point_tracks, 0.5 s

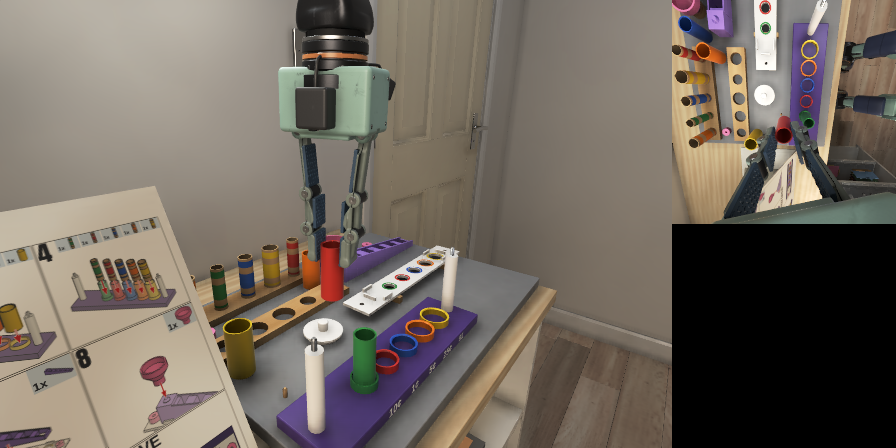R -4 22 423, -2 94 33, 91 15 -39, 26. Base. Camera 345, -1 -95 -32
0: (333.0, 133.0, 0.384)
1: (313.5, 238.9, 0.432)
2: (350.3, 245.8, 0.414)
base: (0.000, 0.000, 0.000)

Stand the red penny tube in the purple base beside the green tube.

0: (390.5, 194.4, 0.391)
1: (370.0, 290.2, 0.444)
2: (401.9, 303.0, 0.416)
